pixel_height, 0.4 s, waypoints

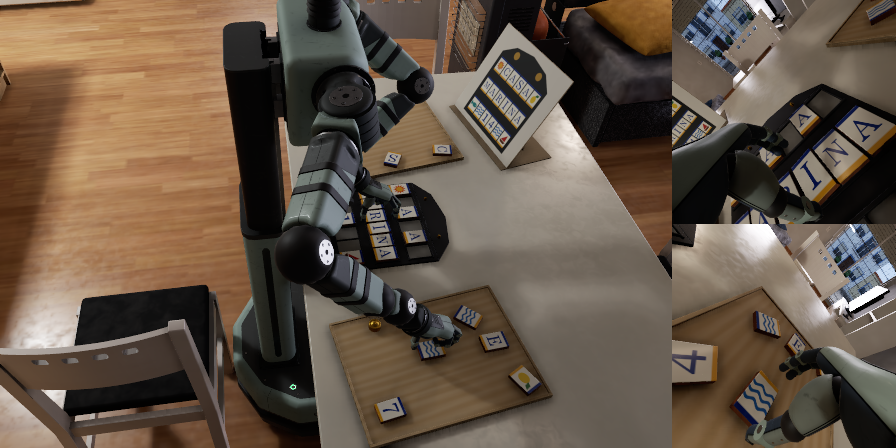R 211 1120 705, 0 100 0, 98 0 21, 67, tips 13 0 105, 20 79 105, 5 79 105, -8 34 55. L 114 1116 1076, 2 100 -9, -99 1 -17, 67, tips 13 1 105, 20 -79 105, 5 -79 105, -8 -34 55. Base. Camera 1170, 0 73 69, 100 0 0

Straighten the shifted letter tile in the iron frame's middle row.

R432341050500500500499t500500500i500500500m500500500r500500500 L378224026499499500498t500500500i500503500m500502500r500500499 B500500500
